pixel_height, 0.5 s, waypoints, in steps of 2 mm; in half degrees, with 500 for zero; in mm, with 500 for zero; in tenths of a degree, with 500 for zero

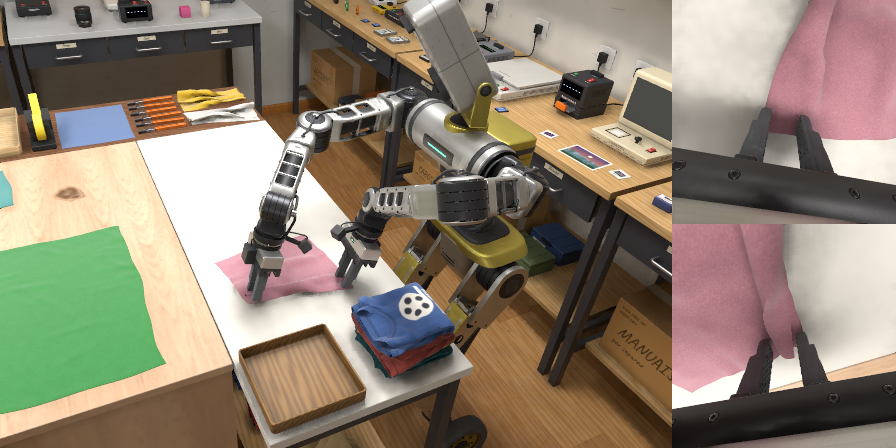R -135 886 964, -22 96 -18, 37 -8 -92, 27. L 65 890 1024, -32 94 -12, -38 0 93, 29. Base. Camera 1767, 3 58 81, 100 -5 0

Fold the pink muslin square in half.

L342277437500500500496 B500500500
